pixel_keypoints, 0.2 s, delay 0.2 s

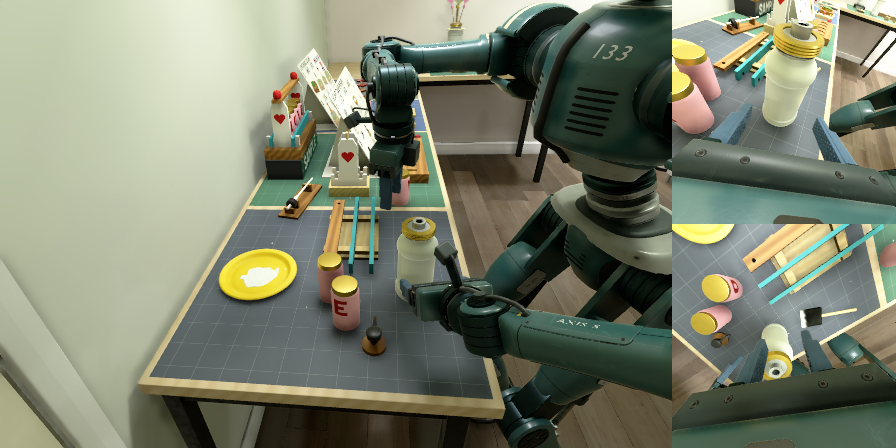R 105 -56 737, 6 77 63, 41 -59 69, 47. L 169 105 688, -9 -10 99, 99 -10 8, 86. Base. Camera 1316, -5 -84 -54

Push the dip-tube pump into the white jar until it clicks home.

R524360559523454568526419568 L630608426622608434583610441 B500500500
